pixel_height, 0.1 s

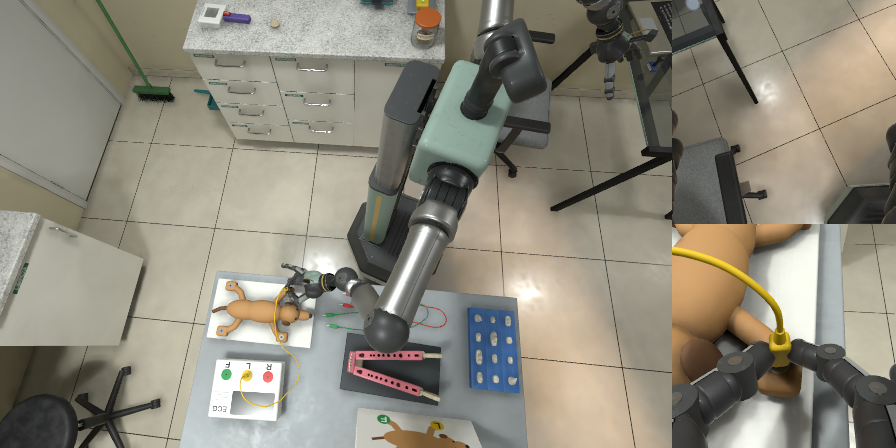R -216 1197 184, -86 51 -4, -5 -1 100, 6, tips 0 -15 143, 23 77 145, 0 9 146, -23 77 146. L 823 873 771, 61 73 -29, -53 11 -84, 126, tips 0 76 145, 23 -74 147, 0 -74 147, -23 -74 147. Base. Camera 1263, -4 94 33, 100 4 0

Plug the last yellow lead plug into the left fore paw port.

R289288048500501498494t500521490i500500500m500467479r500499500 L618074391500500500500 B500500500
